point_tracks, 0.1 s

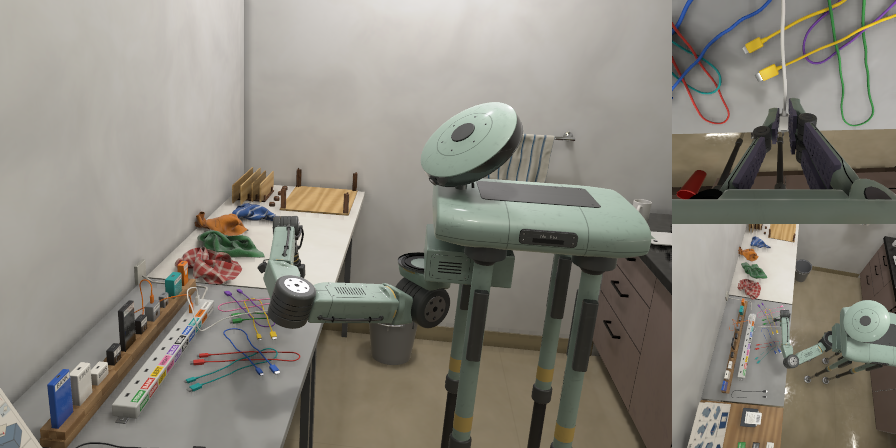R -133 243 1908, 2 94 34, 13 -34 93, 11. Base. Camera 1734, 4 -95 -31
0: (287.0, 269.2, 1.867)
1: (287.6, 310.1, 1.893)
2: (289.8, 305.1, 1.923)
base: (0.000, 0.000, 0.000)

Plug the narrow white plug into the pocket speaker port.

0: (284.2, 254.1, 1.851)
1: (280.9, 292.9, 1.893)
2: (282.3, 289.5, 1.911)
